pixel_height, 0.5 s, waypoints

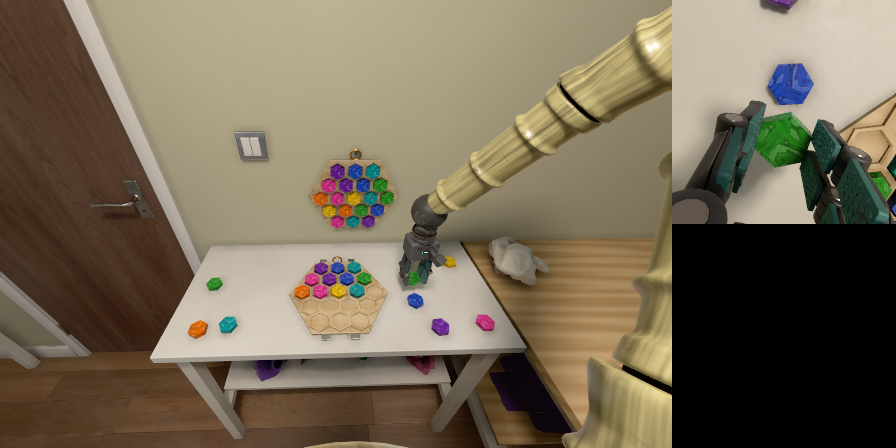R 233 580 529, 1 100 0, -99 1 -12, 43. Base. Head -13 36. Camera 660, 0 59 81, 100 0 0

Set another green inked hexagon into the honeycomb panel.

R379278070500509501492 B500500500
